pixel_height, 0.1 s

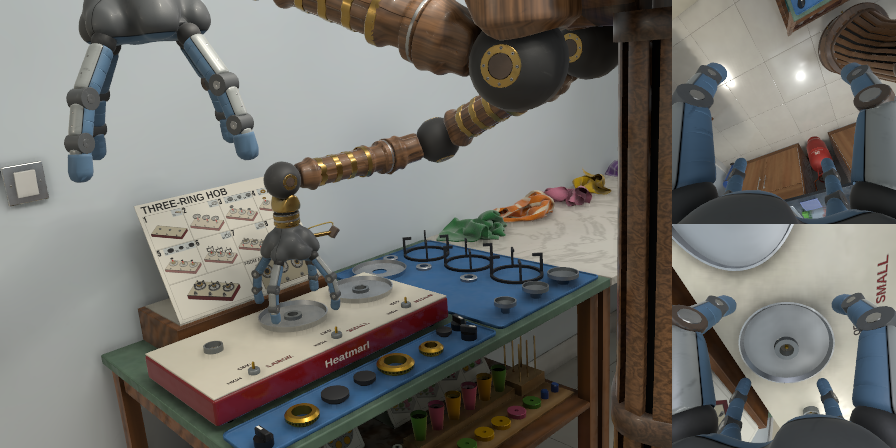R -146 548 1453, -1 100 1, -40 1 -92, 174, tips 0 -96 179, 97 -1 179, 0 97 179, -96 0 179. L -192 81 716, 0 100 0, 51 0 86, 195, tips 0 110 179, 110 0 179, 0 -110 179, -110 0 179. Base. Camera 661, -2 25 97, 100 10 0

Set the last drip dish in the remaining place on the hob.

R311289123500510500501t500500500i500500500m500500500r499500500 L164144580 B500500500
